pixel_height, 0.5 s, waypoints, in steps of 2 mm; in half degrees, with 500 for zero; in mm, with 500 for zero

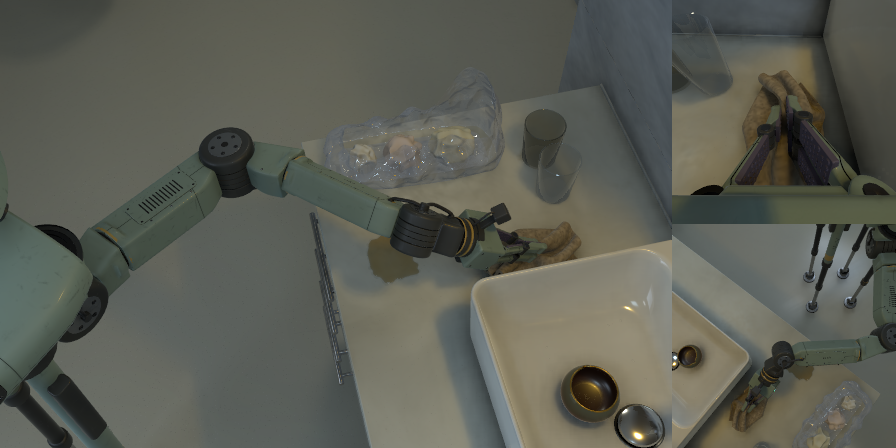R 260 1284 794, 81 56 19, 23 0 -97, 4. Camera 2127, -5 83 55, 100 6 0

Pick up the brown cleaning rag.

R477229446499499503496
